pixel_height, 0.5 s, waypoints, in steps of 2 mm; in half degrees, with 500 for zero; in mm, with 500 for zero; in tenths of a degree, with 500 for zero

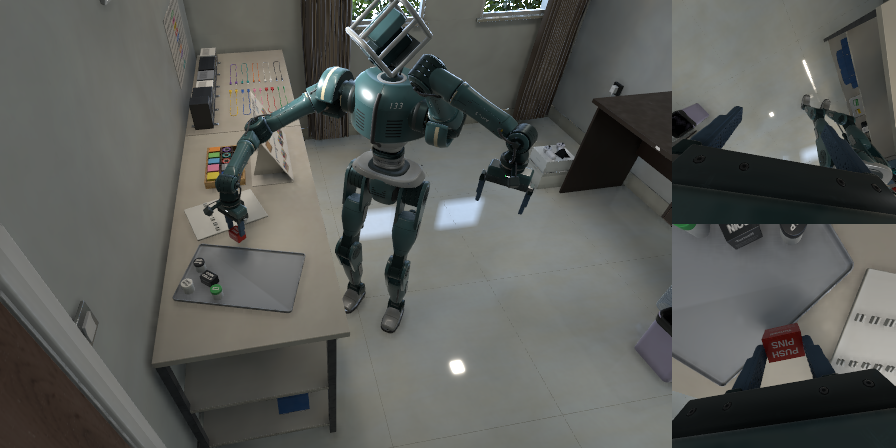R -366 1061 1116, -1 100 0, -79 -1 62, 50. L 465 768 918, 0 100 0, -87 0 49, 110. Base. Camera 1984, 0 68 73, 100 0 0

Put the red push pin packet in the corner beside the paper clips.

R234193464500537499490 L498201608500500500500
